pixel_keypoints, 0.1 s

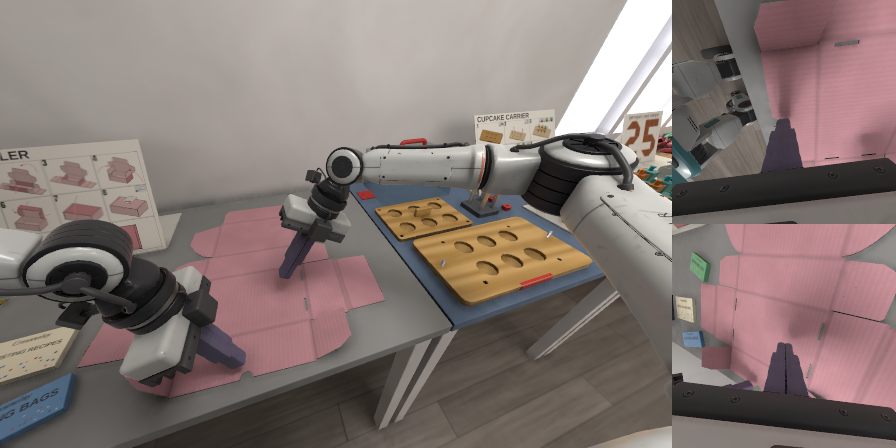R -109 102 486, -50 78 38, 81 27 51, 0. L -167 223 372, 26 74 62, -26 -57 78, 0. Base. Camera 439, 0 -80 -60

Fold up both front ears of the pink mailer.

R493508480462572481474574488 L329644549388678539386696541 B500500500
